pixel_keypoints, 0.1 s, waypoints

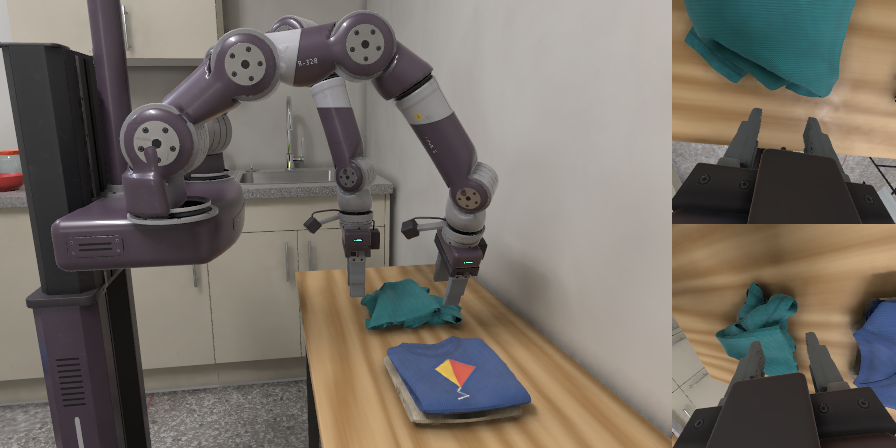R 206 117 882, -5 78 62, 12 62 -77, 51. L 40 123 957, 1 97 23, 5 23 -97, 52. Base. Camera 421, -1 -97 -23

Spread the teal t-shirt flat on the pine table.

R620531488600573498611619504 L521509499523604499518585499 B500500500
